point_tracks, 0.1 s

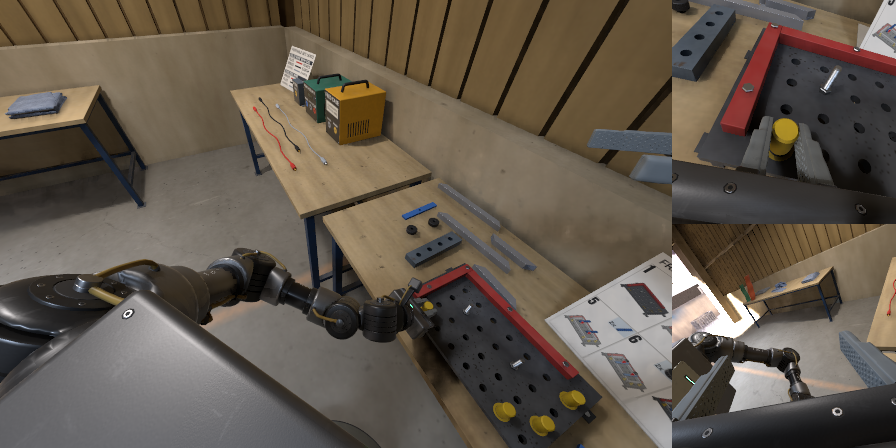R 291 -73 256, -90 -23 38, 44 -46 77, 110. L 247 224 684, 74 9 67, 48 63 -61, 24. Base. Camera 727, 0 -70 -72
0: (817.9, 167.7, 0.210)
1: (659.3, 170.3, 0.206)
2: (601.3, 137.4, 0.306)
10: (401.7, 312.9, 0.604)
11: (432.5, 313.3, 0.671)
12: (421.1, 299.7, 0.698)
base: (0.000, 0.000, 0.000)

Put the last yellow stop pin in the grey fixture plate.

0: (817.8, 167.6, 0.210)
1: (659.0, 170.2, 0.206)
2: (601.1, 137.3, 0.306)
10: (401.2, 313.9, 0.606)
11: (428.8, 310.3, 0.681)
12: (423.6, 304.2, 0.693)
